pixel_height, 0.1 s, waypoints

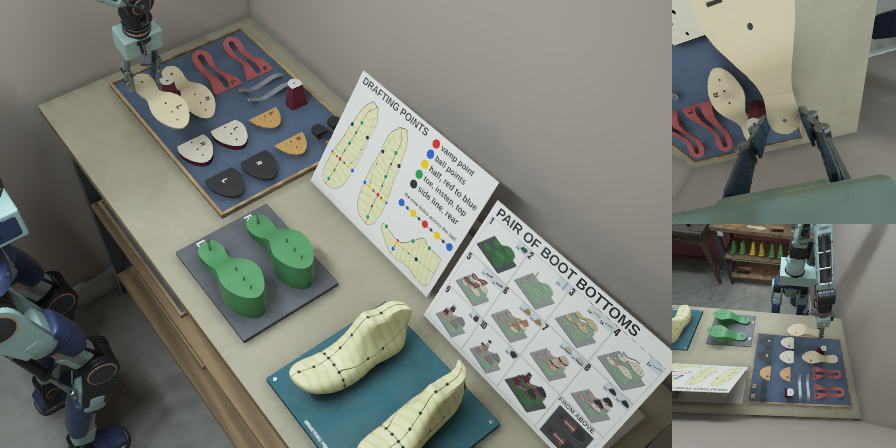R -462 1182 1428, -15 97 21, -80 1 -60, 53. Base. Camera 1323, 1 77 64, 100 -1 0

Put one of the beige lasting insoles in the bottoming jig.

R151095165494500497487 B500500500
